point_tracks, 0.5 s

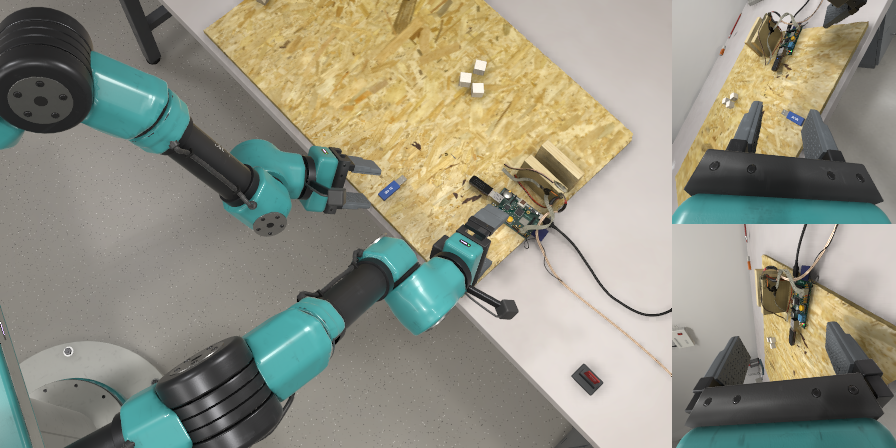R 243 23 1227, 63 -47 62, -11 73 67, 94. L 48 -65 1245, 90 7 43, -26 87 42, 50. Camera 1267, 0 -33 -95
0: (445.3, 275.6, 1.153)
1: (494.4, 211.3, 1.189)
2: (477.1, 262.0, 1.266)
10: (296.6, 176.1, 1.194)
11: (358.3, 201.9, 1.260)
12: (370.3, 163.9, 1.230)

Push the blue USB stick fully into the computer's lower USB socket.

0: (456.1, 273.1, 1.164)
1: (484.7, 202.3, 1.216)
2: (498.9, 261.8, 1.264)
10: (304.0, 194.9, 1.204)
11: (369.6, 203.2, 1.264)
12: (367.6, 169.7, 1.255)
